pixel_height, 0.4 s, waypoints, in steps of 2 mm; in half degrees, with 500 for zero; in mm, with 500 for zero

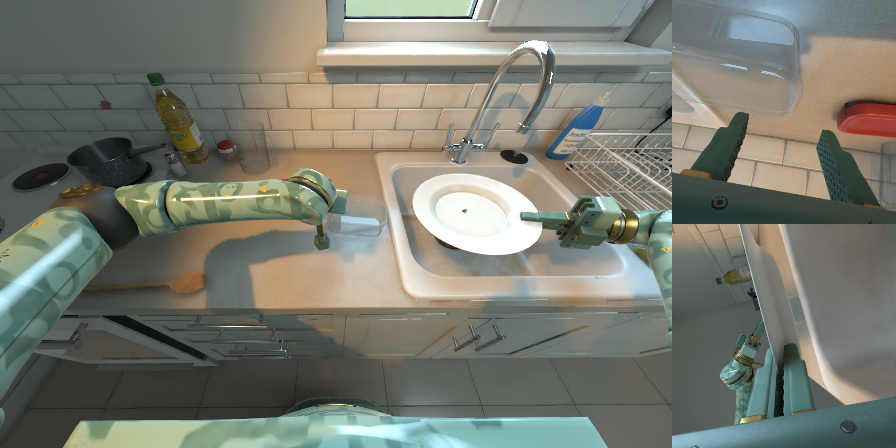R 423 369 334, -91 22 35, 21 97 -7, 3. L -21 386 410, 11 70 71, -99 -1 17, 61. Camera 1390, 0 76 65, 100 0 0

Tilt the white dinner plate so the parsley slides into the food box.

R526217511501500502497 L335195517465500506525
